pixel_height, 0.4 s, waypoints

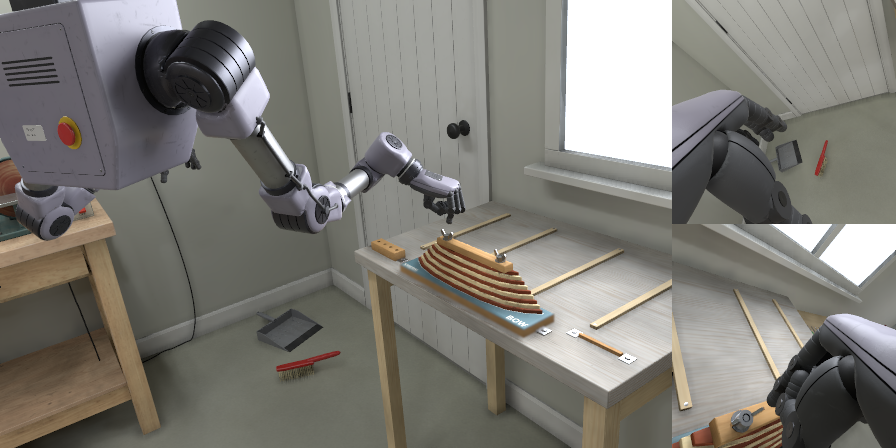R 207 501 1230, 16 99 -5, 94 -17 -28, 0, tips 21 44 80, 20 41 122, 5 43 75, -11 40 66, -27 38 60. L -472 368 1475, 0 100 1, -52 1 -86, 96, tips 15 12 123, 26 -105 124, 5 -106 125, -16 -106 122, -39 -100 104. Base. Camera 661, -5 36 93, 99 13 0

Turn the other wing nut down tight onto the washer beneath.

R436198230500500500500t500500501i500504502m500500500r500500501l500500500 L179171294t500500500l500500500 B500500500
